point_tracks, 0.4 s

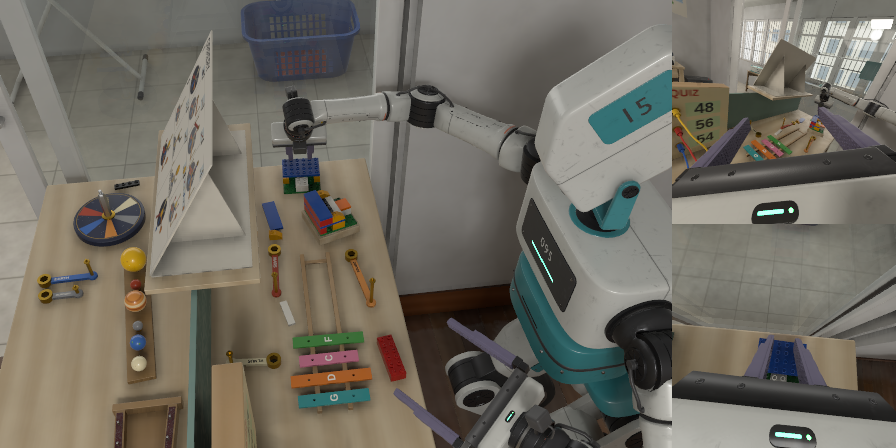R -93 -181 1697, -4 24 97, 100 -6 5, 37. L 147 216 1032, -71 -46 53, 63 -75 19, 128. Base. Camera 1165, 0 -69 -72
0: (298.2, 136.2, 1.581)
1: (288.1, 153.6, 1.696)
2: (310.0, 152.5, 1.699)
10: (492.4, 406.2, 0.968)
11: (456.2, 323.2, 1.046)
12: (399.7, 397.9, 1.017)
base: (0.000, 0.000, 0.000)

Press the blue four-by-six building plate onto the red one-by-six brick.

0: (298.5, 139.1, 1.597)
1: (288.4, 156.5, 1.712)
2: (310.2, 155.3, 1.715)
